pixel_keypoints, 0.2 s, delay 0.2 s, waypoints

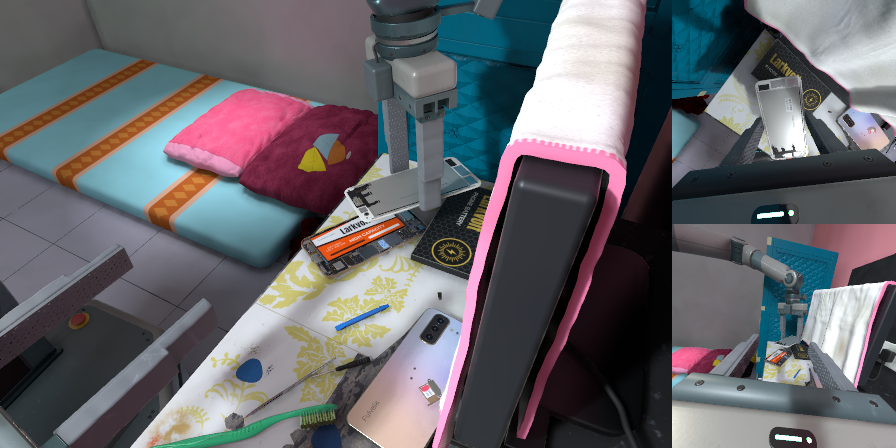R -140 51 381, 58 -57 58, 81 36 -46, 92. L 96 -54 615, 14 78 61, 31 55 -77, 76. Camera 460, -5 -73 -68

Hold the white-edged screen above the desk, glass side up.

R167782499 L534254361520447386556384375
